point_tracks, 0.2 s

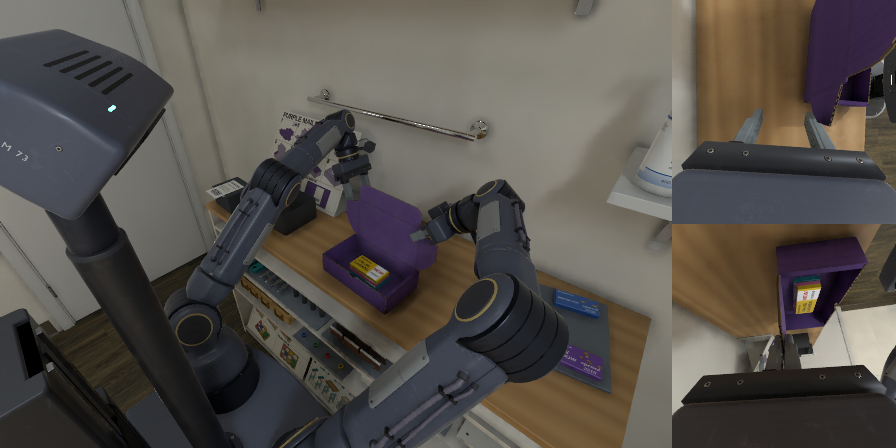R 197 28 800, -48 30 83, -73 39 -56, 2. L 74 -76 990, 28 92 26, -73 39 -56, 60. Base. Camera 1433, -3 -82 -58
0: (454.6, 219.2, 0.701)
1: (418.9, 232.5, 0.806)
2: (413.5, 236.3, 0.794)
10: (348.6, 158.7, 0.959)
11: (350.1, 202.3, 0.968)
12: (368.5, 193.2, 1.013)
base: (0.000, 0.000, 0.000)

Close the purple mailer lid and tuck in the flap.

0: (454.6, 219.2, 0.701)
1: (418.7, 232.8, 0.805)
2: (413.8, 236.1, 0.794)
10: (345.5, 159.9, 0.955)
11: (347.5, 203.6, 0.963)
12: (366.2, 194.4, 1.007)
